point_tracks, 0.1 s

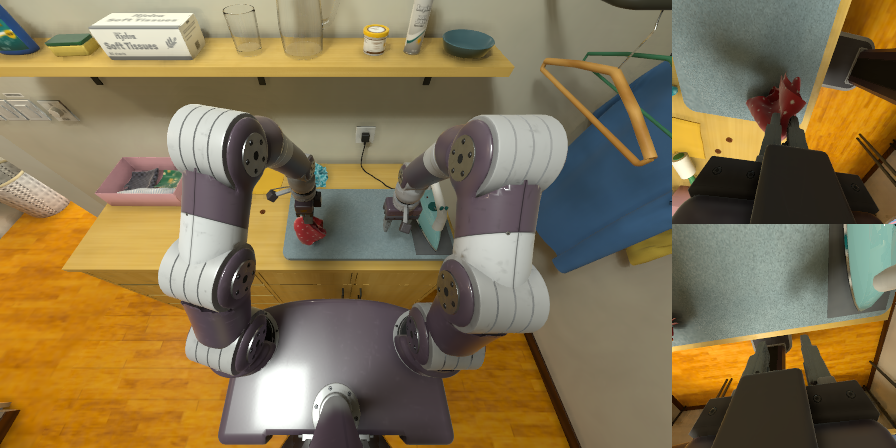R 187 8 717, 1 54 84, 100 -2 1, 46. L -89 -20 728, 0 54 84, 0 84 -54, 12. Base. Head 0 57. Camera 1679, 0 -54 -84
0: (403.0, 202.4, 0.615)
1: (383.3, 225.7, 0.716)
2: (403.9, 225.2, 0.717)
10: (303.3, 193.0, 0.627)
11: (307.4, 221.1, 0.720)
12: (308.0, 212.9, 0.737)
base: (0.000, 0.000, 0.000)
head: (0.001, 1.000)

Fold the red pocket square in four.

0: (402.8, 202.3, 0.616)
1: (383.2, 225.6, 0.717)
2: (403.7, 225.0, 0.717)
10: (308.9, 194.1, 0.627)
11: (312.5, 221.5, 0.721)
12: (312.9, 214.5, 0.736)
